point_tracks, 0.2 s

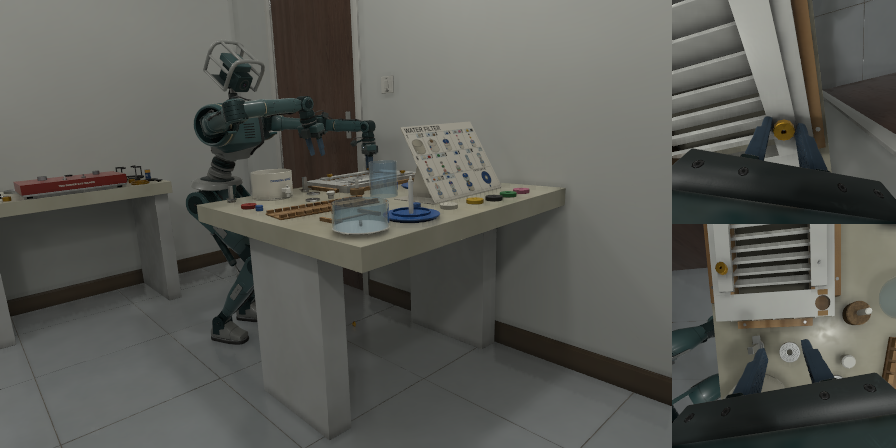R -78 -301 1980, 24 87 43, 76 11 -64, 48. L 170 -282 2386, 6 97 23, -22 -21 95, 33. Base. Camera 1055, -6 -97 -22
0: (308.8, 124.1, 1.929)
1: (310.5, 151.3, 2.002)
2: (322.3, 151.5, 1.959)
10: (367.6, 143.5, 2.359)
11: (367.1, 166.9, 2.412)
12: (370.1, 168.0, 2.361)
base: (0.000, 0.000, 0.000)

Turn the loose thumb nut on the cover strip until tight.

0: (308.8, 124.1, 1.929)
1: (310.5, 151.4, 2.002)
2: (322.4, 151.5, 1.959)
10: (367.6, 143.5, 2.359)
11: (364.9, 167.2, 2.406)
12: (372.4, 167.6, 2.367)
